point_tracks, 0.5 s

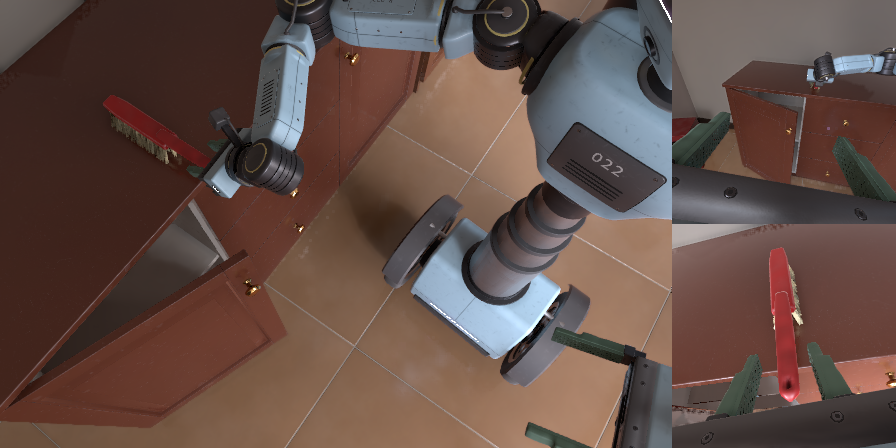R -232 -116 921, -67 -15 73, 53 -79 32, 50. L 242 178 582, -88 -27 39, 45 -74 50, 110. Camera 897, -1 -38 -93
0: (240.5, 162.2, 0.834)
1: (192.0, 172.5, 0.910)
2: (215.7, 143.1, 0.933)
10: (671.8, 427.1, 0.536)
11: (563.7, 332.7, 0.615)
12: (535.8, 436.4, 0.550)

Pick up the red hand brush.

0: (227.8, 164.8, 0.867)
1: (182.5, 169.7, 0.944)
2: (206.0, 144.1, 0.964)
10: (671.7, 427.1, 0.536)
11: (563.6, 332.7, 0.615)
12: (535.6, 436.4, 0.550)
